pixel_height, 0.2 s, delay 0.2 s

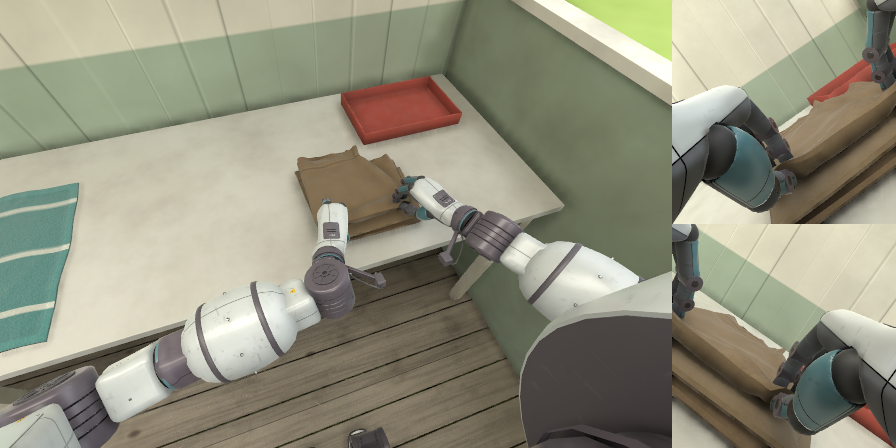R 178 647 503, -32 81 48, -45 -58 68, 2, tips 24 51 151, 31 73 154, 6 73 154. L -6 649 441, -5 82 57, 5 58 -82, 2, tips 23 -51 151, 30 -74 154, 6 -72 154. Base. Head -18 56. Camera 708, 0 83 56, 100 0 0

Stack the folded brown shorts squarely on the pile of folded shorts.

R403203060500500500498t502528487i498477490m500489495 L333223058500500500498t503473487i499523491m501510495 B500500500
